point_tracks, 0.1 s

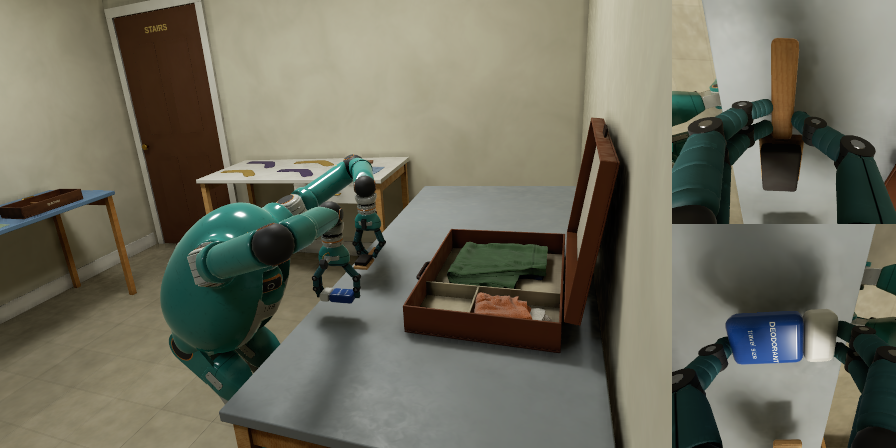R 6 195 1420, 10 95 31, -93 -2 36, 94, tips 0 -57 146, 12 54 147, -12 54 147. L 117 99 1676, 10 94 32, 91 4 -41, 17, tips 0 16 145, 12 -18 146, -12 -18 146. Base. Camera 1506, -10 -94 -31
0: (332.8, 252.1, 1.384)
1: (355.8, 292.1, 1.400)
2: (318.7, 289.4, 1.441)
3: (0.000, -0.057, 0.146)
4: (0.012, 0.054, 0.147)
5: (-0.012, 0.054, 0.147)
10: (366.6, 218.8, 1.638)
11: (374.4, 252.5, 1.668)
12: (364.3, 251.8, 1.683)
13: (0.000, 0.016, 0.145)
14: (0.012, -0.018, 0.146)
15: (-0.012, -0.018, 0.146)
base: (0.000, 0.000, 0.000)

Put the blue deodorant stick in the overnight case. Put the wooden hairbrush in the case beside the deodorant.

0: (335.9, 244.8, 1.374)
1: (357.1, 284.1, 1.398)
2: (323.2, 283.8, 1.423)
3: (0.000, -0.037, 0.146)
4: (0.012, 0.039, 0.147)
5: (-0.012, 0.039, 0.147)
10: (369.0, 212.9, 1.626)
11: (374.8, 246.9, 1.660)
12: (368.7, 246.5, 1.669)
13: (0.000, -0.001, 0.138)
14: (0.012, -0.006, 0.142)
15: (-0.012, -0.005, 0.142)
